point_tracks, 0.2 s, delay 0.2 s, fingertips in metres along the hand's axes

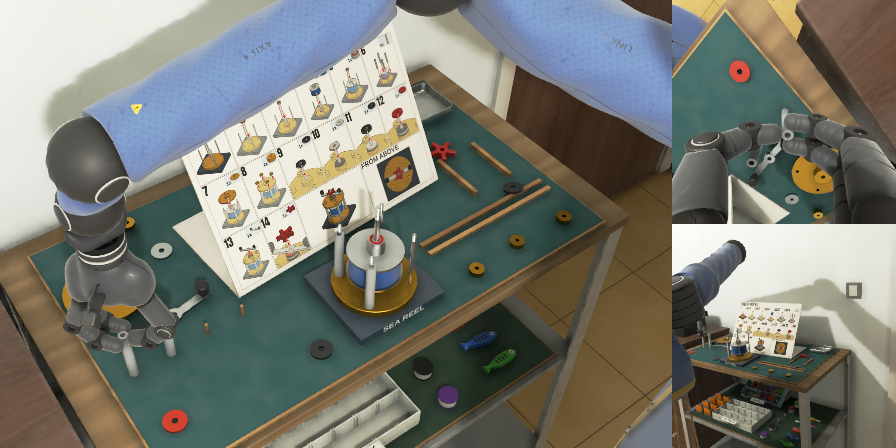R -283 158 1170, -1 69 72, -99 -13 11, 0, tips 0 -13 158, 15 9 160, -15 9 160. Base. Camera 1039, 1 -69 -72
0: (110.9, 282.9, 1.083)
1: (133.4, 341.1, 1.169)
2: (119.1, 338.9, 1.171)
3 thumb: (0.000, -0.013, 0.158)
4 index: (0.015, 0.009, 0.160)
5 middle: (-0.015, 0.009, 0.160)
base: (0.000, 0.000, 0.000)

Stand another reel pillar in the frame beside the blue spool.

0: (103.4, 259.3, 1.050)
1: (127.4, 320.4, 1.136)
2: (112.8, 318.2, 1.138)
3 thumb: (0.000, -0.010, 0.157)
4 index: (0.015, 0.007, 0.159)
5 middle: (-0.015, 0.008, 0.158)
